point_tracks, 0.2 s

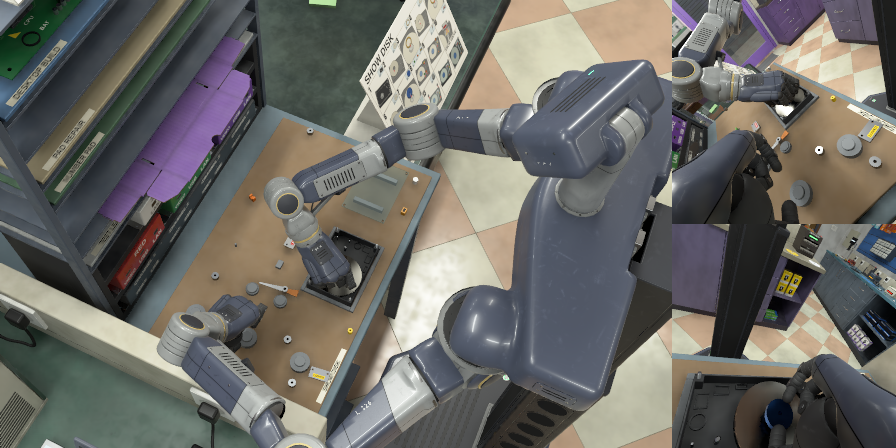R 7 106 1592, 14 40 90, 57 71 -41, 17, tips 17 21 107, 18 62 109, 6 44 65, -10 43 57, -22 42 52. L -171 212 1449, -2 48 87, -58 71 -41, 21, tips 17 -21 107, 17 -72 108, 6 -44 74, -10 -41 66, -22 -39 59. Base. Camera 2359, 3 -48 -88
0: (330.0, 253.0, 1.484)
1: (333.4, 267.8, 1.600)
2: (343.7, 281.0, 1.585)
3: (0.017, 0.021, 0.107)
4: (0.018, 0.062, 0.109)
5: (0.006, 0.044, 0.065)
6: (-0.010, 0.043, 0.057)
7: (-0.022, 0.042, 0.052)
10: (238.9, 310.9, 1.344)
11: (237.5, 343.7, 1.440)
12: (251.1, 327.0, 1.457)
13: (0.017, -0.021, 0.107)
14: (0.017, -0.072, 0.108)
15: (0.006, -0.044, 0.074)
16: (-0.010, -0.041, 0.066)
17: (-0.022, -0.039, 0.059)
base: (0.000, 0.000, 0.000)

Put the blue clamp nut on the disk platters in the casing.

0: (330.1, 253.3, 1.486)
1: (335.4, 270.7, 1.599)
2: (341.6, 278.7, 1.590)
3: (0.017, 0.023, 0.105)
4: (0.019, 0.056, 0.106)
7: (-0.021, 0.041, 0.052)
10: (239.0, 310.7, 1.344)
11: (237.6, 343.6, 1.440)
12: (251.3, 326.8, 1.457)
13: (0.017, -0.022, 0.107)
14: (0.016, -0.072, 0.108)
17: (-0.021, -0.039, 0.059)
